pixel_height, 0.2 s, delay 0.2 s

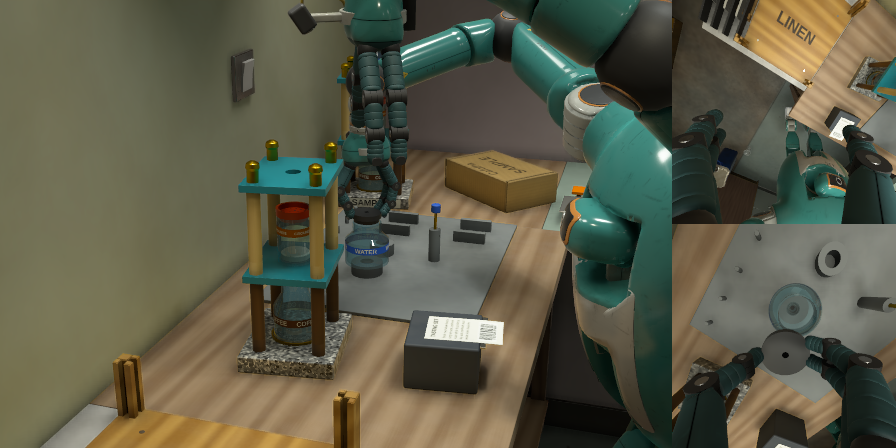R 49 553 1590, -1 100 0, 92 1 38, 43, tips 0 -30 145, 12 30 146, -12 31 146. L 35 235 919, 0 100 0, -16 0 99, 126, tips 0 75 145, 12 -74 147, -12 -74 147. Base. Camera 703, 0 34 94, 100 1 0

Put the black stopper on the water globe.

R365208148500500500486t500521493i500483496m500482496 L371130468 B500500500
